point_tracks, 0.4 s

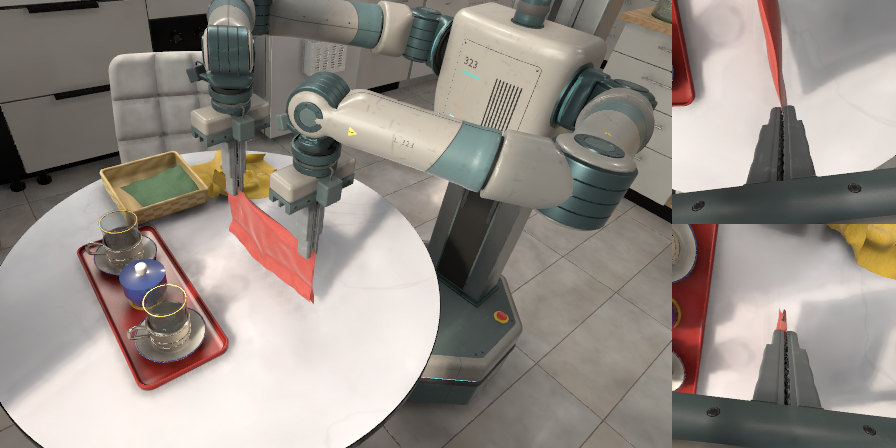R -192 -71 874, -11 76 64, 72 -39 58, 2. L -47 40 768, -10 75 65, 72 -40 57, 2. Camera 1409, 11 -76 -64
0: (231.5, 129.4, 0.797)
1: (229.1, 187.6, 0.868)
2: (238.8, 183.6, 0.880)
10: (311.7, 189.3, 0.690)
11: (311.8, 244.0, 0.775)
12: (301.7, 249.7, 0.762)

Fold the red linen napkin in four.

0: (231.4, 129.6, 0.797)
1: (229.5, 187.5, 0.869)
2: (238.4, 183.9, 0.880)
10: (311.7, 189.4, 0.690)
11: (312.5, 243.7, 0.776)
12: (301.0, 250.2, 0.761)
